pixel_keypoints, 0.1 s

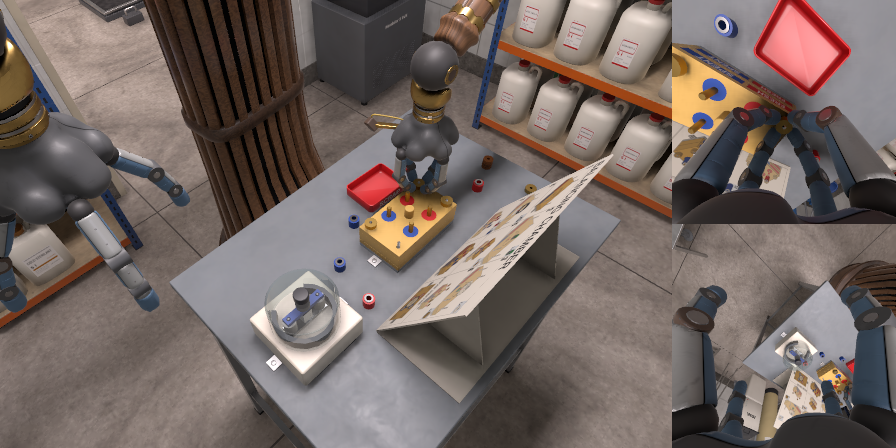R -289 24 569, 5 63 78, 72 -56 41, 195, tips 0 -110 179, 109 0 179, 0 109 179, -109 0 179. L 183 -95 1012, 5 63 78, -54 -64 55, 22, tips 0 21 180, 21 0 180, 0 -20 180, -20 0 180. Base. Camera 816, -5 -63 -78

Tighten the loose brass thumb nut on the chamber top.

R217426500t500500500i500500500m500500500r500500500 L587373501578430496585440505t500481488i474500483m500527482r527500482 B500500500
